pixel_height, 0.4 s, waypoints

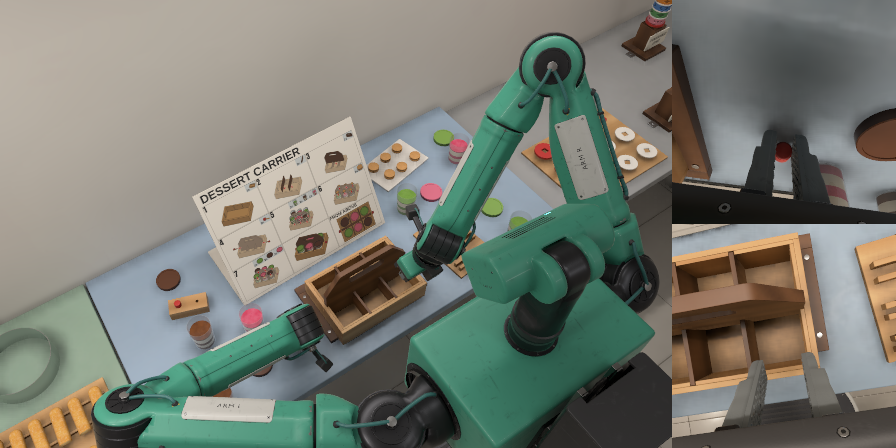R 133 1157 728, -18 94 29, 84 -1 55, 32. L -150 1262 627, -24 90 37, -84 -1 -54, 14. Base. Camera 1280, -2 80 60, 100 3 0

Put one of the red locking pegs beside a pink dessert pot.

R410269123 L286334016500500500486 B500500500
